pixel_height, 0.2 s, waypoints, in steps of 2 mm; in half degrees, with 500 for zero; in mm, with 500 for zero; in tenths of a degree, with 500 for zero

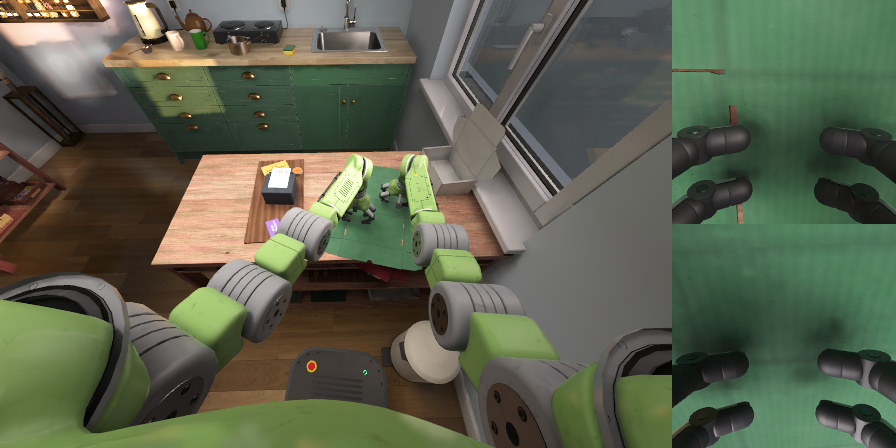R 244 717 619, 0 95 31, -97 -7 23, 40, tips 18 -28 131, 18 28 131, -18 28 131, -18 -28 131. L 82 721 521, 7 100 -2, 97 -7 -23, 40, tips 18 28 131, 18 -28 131, -18 -28 131, -18 28 131. Base. Camera 1514, 0 82 57, 100 0 0

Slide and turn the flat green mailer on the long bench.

R392201391501499500501t500500500i500501500m500501500r500499500 L355220389501499500501t500500500i500500500m500500500r500500500 B500500500
